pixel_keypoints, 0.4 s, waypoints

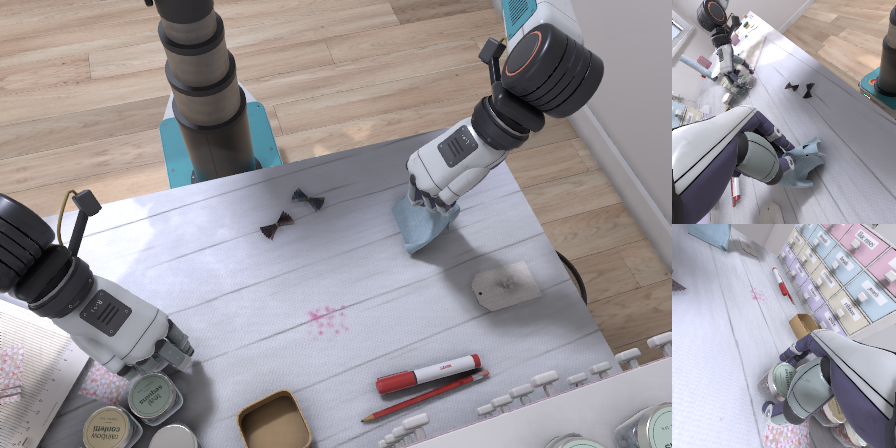R -221 143 625, -5 48 88, 88 43 -19, 63, tips 15 8 122, 24 87 123, 6 87 123, -9 31 79, -18 32 70. L 129 -39 675, 10 45 89, 93 -36 8, 0, tips 16 -40 121, 23 -54 121, 5 -52 121, -8 -29 64, -17 -31 57. Camera 1405, 5 -48 -88

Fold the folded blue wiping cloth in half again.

R290623500292648501350697499t500500500i500500500m500500500r500499499l501500500 L578398509604449503591460510t501483493i498509497m500506498r500500498l501500502
